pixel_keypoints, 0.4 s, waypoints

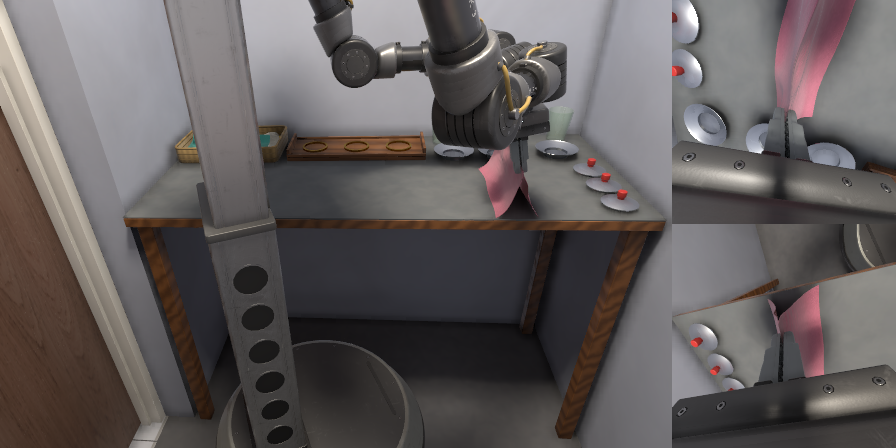R 385 -121 938, 27 83 48, -96 17 24, 2. L 404 -215 1089, 27 83 48, -96 18 24, 2. Base. Camera 511, -5 -85 -52

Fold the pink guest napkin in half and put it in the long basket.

R657320481676398479668402478 L641284485651357482657353483 B500500500
